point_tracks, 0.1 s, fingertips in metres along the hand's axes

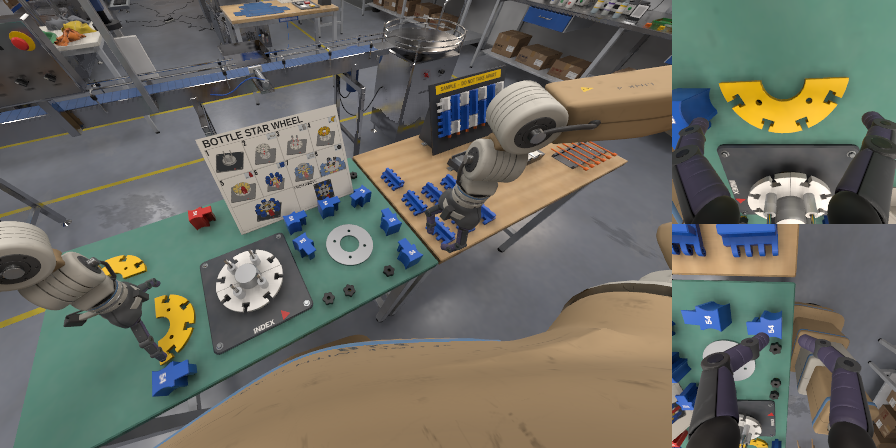R 253 34 554, 0 58 82, 43 74 -52, 34, tips 0 -25 146, 0 25 146. L -420 226 538, 0 59 81, -48 -71 52, 126, tips 0 93 133, 0 -93 134. Base. Head -17 54. Camera 623, 0 -58 -82
0: (459.3, 205.6, 0.456)
1: (430.1, 228.5, 0.568)
2: (444.6, 245.2, 0.540)
3 thumb: (0.000, -0.025, 0.146)
4 index: (0.000, 0.025, 0.146)
10: (121.5, 301.8, 0.441)
11: (157.8, 290.7, 0.576)
12: (162.5, 347.2, 0.500)
13 thumb: (0.000, 0.093, 0.133)
14 index: (0.000, -0.093, 0.134)
base: (0.000, 0.000, 0.000)
head: (-0.299, 0.950)

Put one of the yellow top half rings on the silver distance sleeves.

0: (459.3, 205.6, 0.456)
1: (430.1, 228.5, 0.568)
2: (444.6, 245.1, 0.540)
4 index: (0.000, 0.024, 0.146)
10: (126.2, 304.4, 0.450)
11: (160.8, 292.5, 0.585)
12: (166.1, 348.4, 0.510)
13 thumb: (0.000, 0.094, 0.134)
head: (-0.297, 0.950)
